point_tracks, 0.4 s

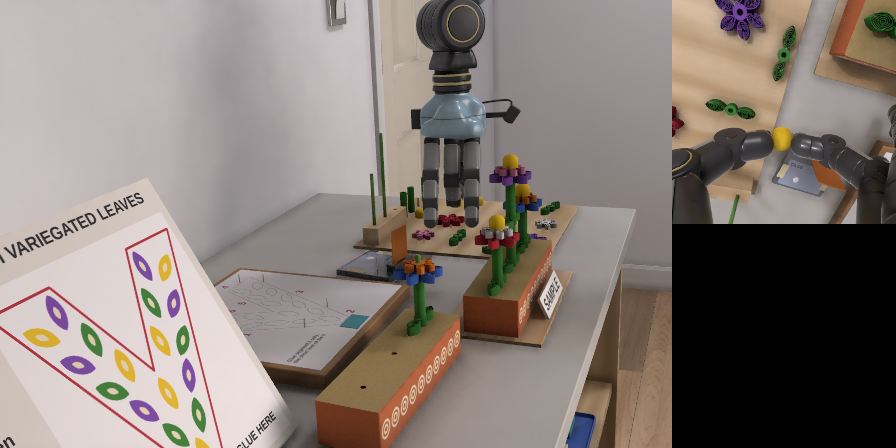R 192 -35 1265, 7 97 24, -21 25 -95, 14, tips 0 -22 158, 30 106 171, 0 16 160, -30 102 172. Camera 442, -7 -95 -29
0: (452.3, 126.5, 1.236)
1: (455.3, 198.9, 1.281)
2: (453.9, 203.7, 1.249)
3: (0.000, -0.022, 0.158)
4: (0.030, 0.106, 0.171)
5: (0.000, 0.016, 0.160)
6: (-0.030, 0.102, 0.172)

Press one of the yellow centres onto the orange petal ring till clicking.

0: (414.4, 118.2, 1.153)
1: (418.1, 196.9, 1.191)
2: (419.7, 199.8, 1.171)
3: (0.000, -0.018, 0.157)
4: (0.030, 0.101, 0.173)
5: (0.000, 0.011, 0.158)
6: (-0.030, 0.100, 0.173)
